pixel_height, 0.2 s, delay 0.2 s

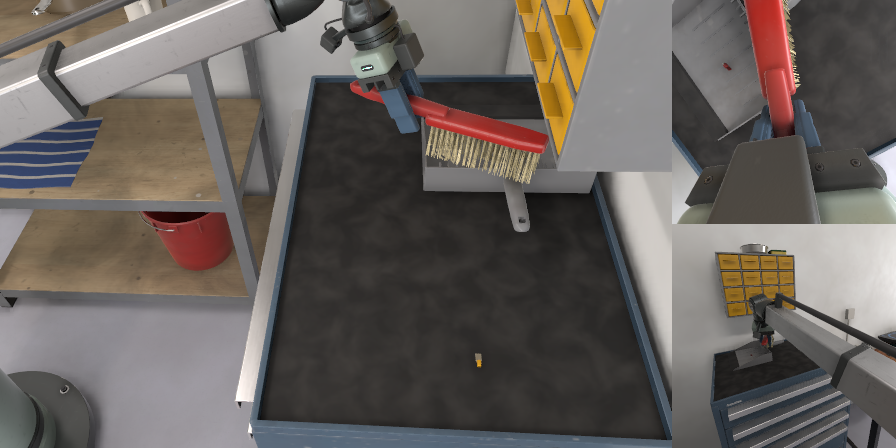R 79 527 681, 38 90 -20, -46 0 -89, 26. Camera 644, -4 74 67, 100 6 0

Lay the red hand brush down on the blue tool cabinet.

R387141114500553500474
